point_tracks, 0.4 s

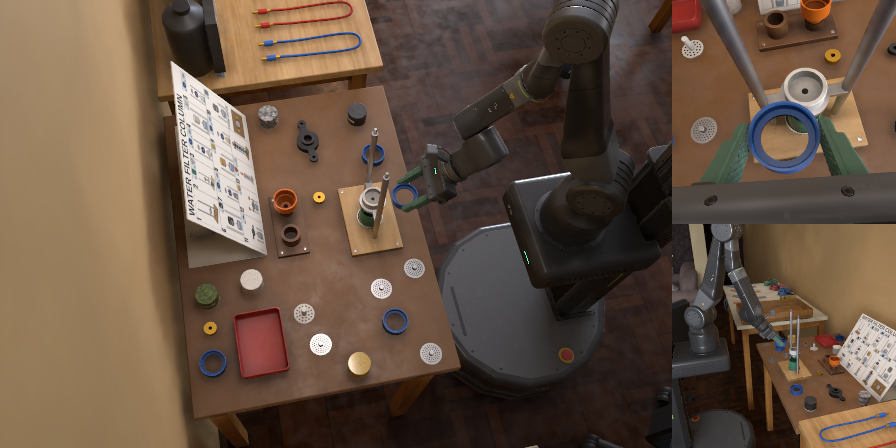R 161 -68 1507, -70 39 60, -12 -89 45, 59. Base. Camera 1499, 3 -43 -90
0: (446.0, 170.8, 1.435)
1: (407.4, 208.7, 1.489)
2: (401.9, 179.1, 1.524)
base: (0.000, 0.000, 0.000)

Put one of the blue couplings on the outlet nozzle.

0: (442.1, 161.4, 1.468)
1: (403.3, 197.5, 1.518)
2: (396.6, 172.6, 1.547)
